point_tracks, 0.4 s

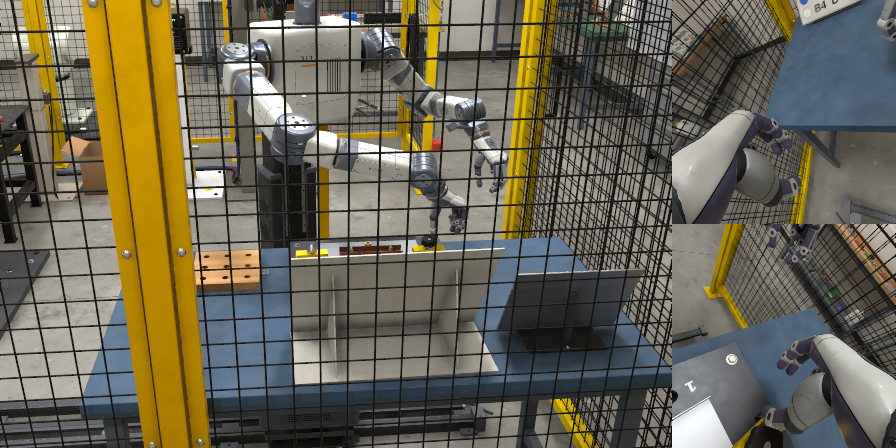R 286 19 1913, 0 91 41, 82 -23 52, 51, tips 18 13 124, 24 78 125, 6 78 125, -10 40 66, -21 39 60. L 439 -112 2134, -5 92 38, -66 -32 69, 35, tips 15 -22 124, 24 -72 125, 6 -72 125, -10 -40 66, -22 -39 59. Base. Camera 910, 0 -91 -42
0: (447.9, 187.5, 1.863)
1: (434.7, 233.6, 1.894)
2: (454.9, 227.2, 1.931)
3: (0.018, 0.013, 0.124)
4: (0.024, 0.078, 0.125)
5: (0.006, 0.078, 0.125)
6: (-0.010, 0.040, 0.066)
7: (-0.021, 0.039, 0.060)
10: (491.3, 144.7, 2.088)
11: (478.4, 181.9, 2.153)
12: (493.5, 187.2, 2.115)
13: (0.015, -0.022, 0.124)
14: (0.024, -0.072, 0.125)
15: (0.006, -0.072, 0.125)
16: (-0.010, -0.040, 0.066)
17: (-0.022, -0.039, 0.059)
base: (0.000, 0.000, 0.000)

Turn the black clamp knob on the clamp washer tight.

0: (441.6, 195.1, 1.819)
1: (431.1, 243.1, 1.846)
2: (446.4, 234.4, 1.892)
3: (0.015, 0.015, 0.124)
4: (0.024, 0.079, 0.125)
5: (0.006, 0.079, 0.125)
10: (491.3, 144.9, 2.087)
11: (478.4, 182.1, 2.151)
12: (493.4, 187.4, 2.114)
13: (0.014, -0.022, 0.124)
17: (-0.021, -0.039, 0.060)
